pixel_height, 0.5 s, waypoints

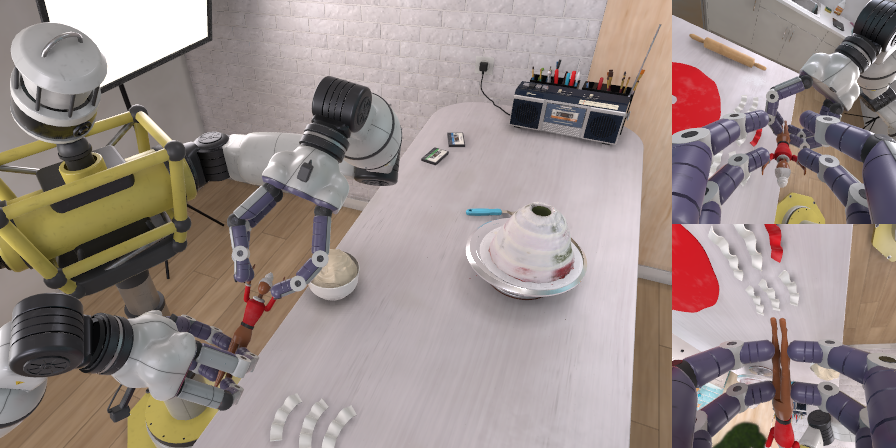R -243 749 543, 51 77 39, -73 14 67, 14, tips 30 -23 211, 29 17 208, -29 20 209, -29 -24 212. L -166 592 604, -44 62 -65, -89 -37 26, 41, tips 29 33 234, 29 -33 235, -29 -33 235, -29 33 234. Camera 1004, -4 62 78, 100 7 0

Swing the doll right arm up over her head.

R232364255501501500486t500513491i500489497m500486495r500519489 L265274410501501500501i500500500m500500500r500500501
